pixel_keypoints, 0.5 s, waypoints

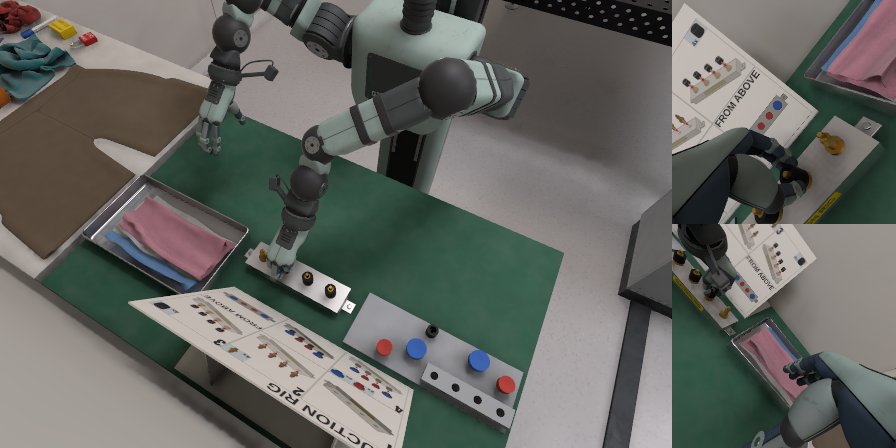R -232 -190 854, 2 52 86, -50 74 -44, 81, tips 12 -11 103, 18 88 105, 4 90 105, -11 90 102. L -109 84 829, 0 53 85, 49 -73 47, 15, tips 13 -25 104, 20 -51 105, 5 -54 104, -9 -36 47. Base. Camera 802, -1 -52 -85

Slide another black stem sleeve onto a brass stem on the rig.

Rt500500500i500501499m500500500r500500500 L441516509450554504445565512t501488496i499505498m500507497r500500500 B500500500
